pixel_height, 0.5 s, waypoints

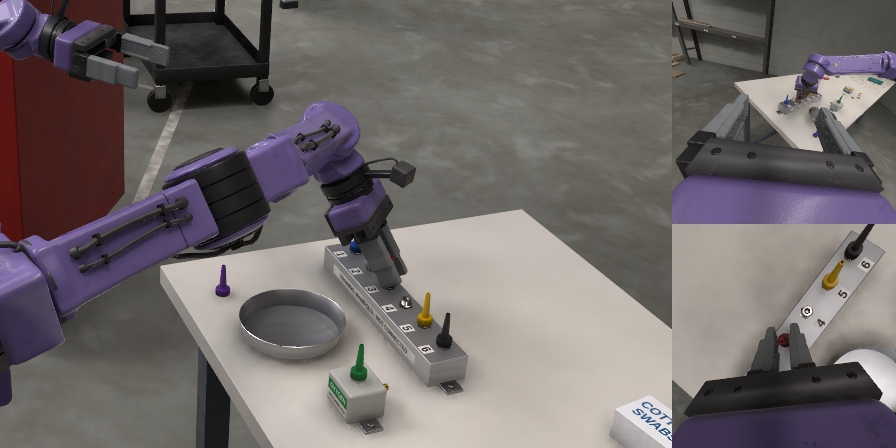R 137 760 1308, 50 85 -17, -32 0 -95, 19. L -230 577 1539, 95 10 -29, -29 0 -96, 94. Camera 819, 4 47 88, 100 -8 0

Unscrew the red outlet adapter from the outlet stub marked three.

R391272058500445500481 L145065241
